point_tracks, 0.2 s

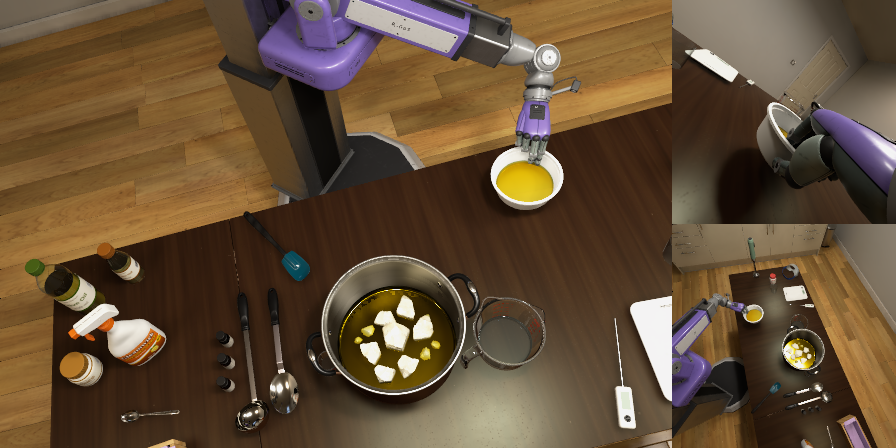R 486 -161 1401, 5 77 64, -24 63 -74, 0, tips 16 41 121, 22 58 122, 6 51 123, -8 28 65, -17 31 57. Camera 1328, -14 -45 -88
0: (542.8, 113.3, 1.324)
1: (534.0, 154.8, 1.408)
2: (534.1, 159.3, 1.394)
3: (0.016, 0.041, 0.121)
4: (0.022, 0.058, 0.122)
5: (0.006, 0.051, 0.123)
6: (-0.008, 0.028, 0.065)
7: (-0.017, 0.031, 0.057)

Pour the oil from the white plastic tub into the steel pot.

0: (541.4, 114.6, 1.286)
1: (531.8, 157.3, 1.369)
2: (531.9, 161.9, 1.355)
3: (0.014, 0.060, 0.112)
4: (0.022, 0.051, 0.120)
5: (0.006, 0.041, 0.118)
6: (-0.008, 0.029, 0.063)
